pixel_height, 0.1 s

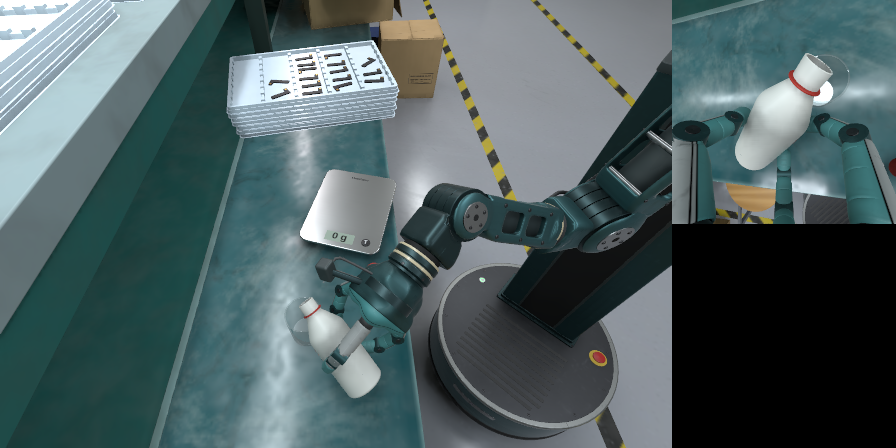R -4 506 190, -47 86 -19, 45 42 79, 57, tips 0 -51 152, 25 15 151, -26 15 151. Camera 584, -3 77 63, 100 4 0

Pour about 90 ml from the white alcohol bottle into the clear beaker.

R348342074489500490485t500519497i495487497m503488498
